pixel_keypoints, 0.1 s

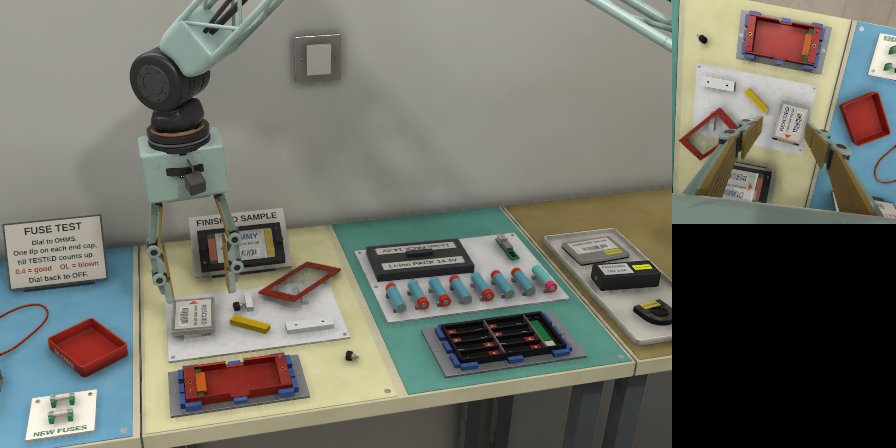R -217 91 1292, 4 88 47, -97 15 -21, 85. Base. Camera 768, -1 -88 -48

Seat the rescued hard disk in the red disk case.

R347492502385587499322595506 B500500500
